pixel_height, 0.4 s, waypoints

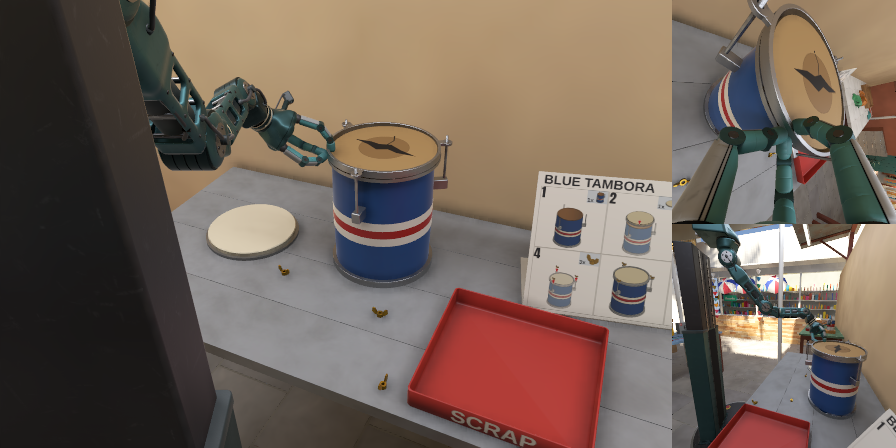R -47 534 1089, 82 57 5, 34 -42 -84, 3, tips 0 -4 145, 15 9 152, -7 4 146. Base. Camera 831, -2 55 83, 100 4 0

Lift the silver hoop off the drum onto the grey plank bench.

R323150305500500499523t500518487i461478464m529483474
